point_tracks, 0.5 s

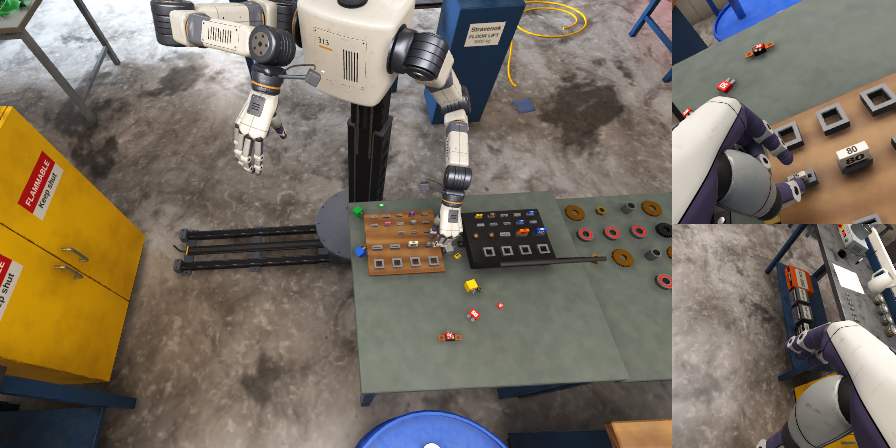R -153 -166 844, 4 50 86, -46 78 -43, 96, tips 15 -12 123, 21 106 124, 4 106 125, -13 107 122, -28 104 102. L 322 52 1209, -22 54 81, -11 -84 53, 6, tips 15 -31 125, 16 -62 126, 6 -44 75, -10 -40 66, -21 -39 60. Base. Camera 2019, -4 -50 -86
0: (257.0, 110.9, 0.741)
1: (281.9, 134.0, 0.869)
2: (254.7, 168.8, 0.819)
3: (0.015, -0.012, 0.123)
4: (0.021, 0.106, 0.124)
5: (0.004, 0.106, 0.125)
6: (-0.013, 0.107, 0.122)
7: (-0.028, 0.104, 0.102)
10: (449.6, 218.8, 1.112)
11: (431.5, 235.5, 1.216)
12: (433.5, 242.4, 1.202)
13: (0.015, -0.031, 0.125)
14: (0.016, -0.062, 0.126)
15: (0.006, -0.044, 0.075)
16: (-0.010, -0.040, 0.066)
17: (-0.021, -0.039, 0.060)
base: (0.000, 0.000, 0.000)

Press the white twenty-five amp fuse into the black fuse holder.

10: (447.6, 221.0, 1.124)
11: (430.1, 238.1, 1.227)
12: (431.6, 243.5, 1.216)
13: (0.015, -0.037, 0.125)
14: (0.017, -0.056, 0.126)
16: (-0.010, -0.040, 0.065)
